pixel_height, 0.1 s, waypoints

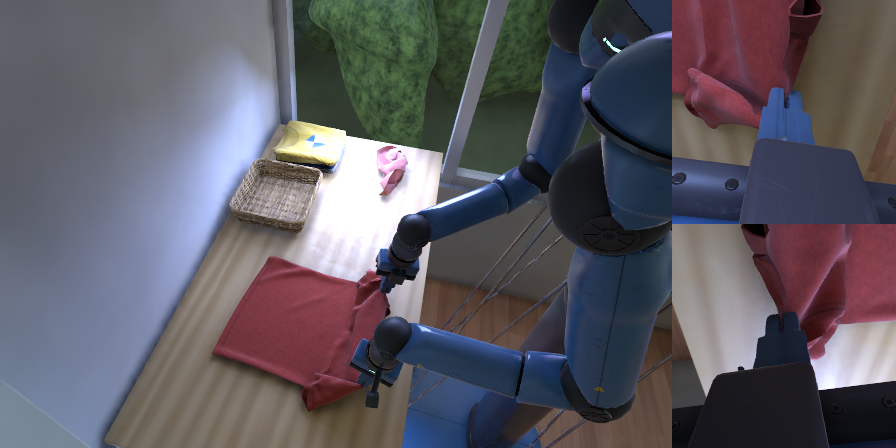R 156 966 642, -17 99 1, -98 -17 6, 2. L 93 967 400, -15 99 7, 89 17 -42, 3. Base. Camera 1036, 2 75 66, 100 -3 0

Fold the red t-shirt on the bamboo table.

R392293040500493501498 L374386040501507501497 B500500500
